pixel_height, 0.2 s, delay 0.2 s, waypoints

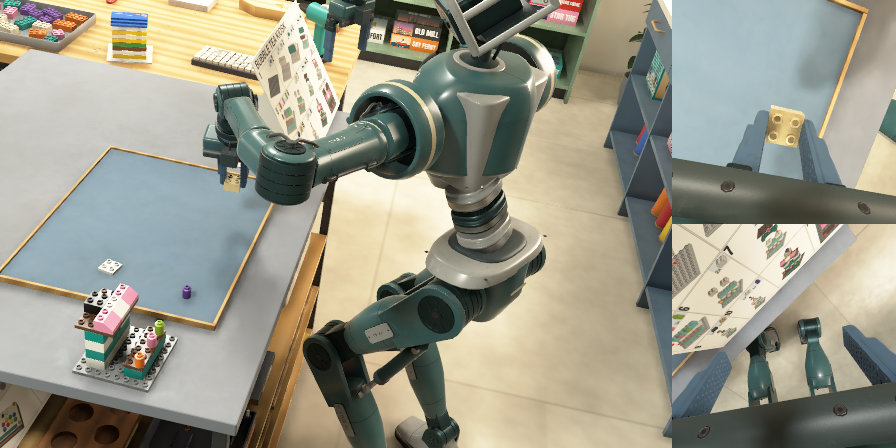R 119 730 1771, 0 100 0, 67 0 74, 110. L -93 876 1394, 3 97 26, 99 0 -11, 30. Base. Camera 979, 7 57 82, 99 -13 0

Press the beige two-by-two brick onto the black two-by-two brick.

R345049249 L205190132500458500489 B500500500
